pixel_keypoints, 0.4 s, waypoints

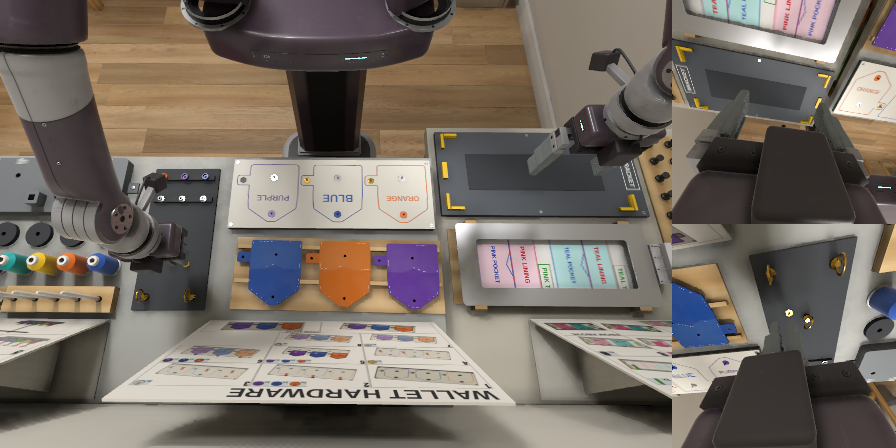R -286 59 628, 1 32 95, -100 5 0, 10. L 375 -96 563, 0 32 95, -100 -1 1, 94. Base. Camera 682, 0 -32 -95

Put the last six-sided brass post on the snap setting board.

R303529514347555511330556511 L787344501 B500501500
